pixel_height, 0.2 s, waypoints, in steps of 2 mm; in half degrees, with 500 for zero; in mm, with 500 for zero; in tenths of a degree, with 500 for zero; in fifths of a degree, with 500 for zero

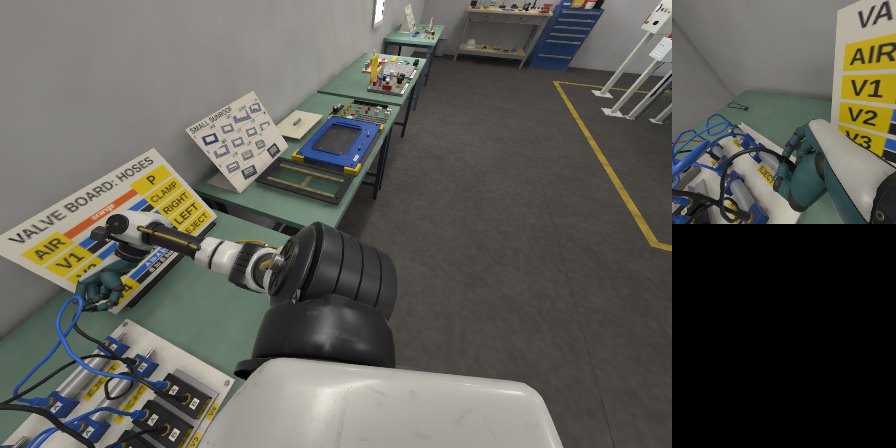R -554 540 192, 10 53 -85, -99 8 -7, 1, tips 18 35 106, 19 57 108, 6 45 63, -10 43 56, -22 41 51. Base. Head -85 49. Camera 680, 0 76 66, 100 0 0

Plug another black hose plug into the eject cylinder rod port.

R078327070480495505499t503519489i504480485m500500500r500500500l500500500 B500500500
